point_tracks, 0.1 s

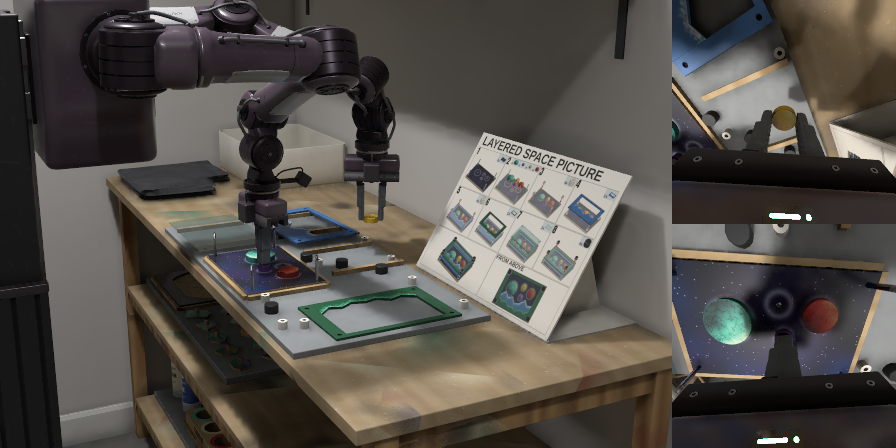R -139 63 1754, 0 96 28, 55 24 -80, 0. L 72 -21 1870, 0 96 29, 100 2 -4, 29. Base. Camera 609, 0 -96 -28
0: (261.3, 195.4, 1.720)
1: (260.2, 254.6, 1.762)
2: (265.3, 257.3, 1.746)
10: (371.0, 155.4, 1.836)
11: (382.0, 213.0, 1.869)
12: (358.2, 212.6, 1.871)
base: (0.000, 0.000, 0.000)

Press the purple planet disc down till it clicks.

0: (261.3, 197.8, 1.722)
1: (260.2, 256.9, 1.763)
2: (265.3, 259.7, 1.747)
10: (371.1, 155.5, 1.836)
11: (375.0, 213.0, 1.870)
12: (365.3, 212.8, 1.871)
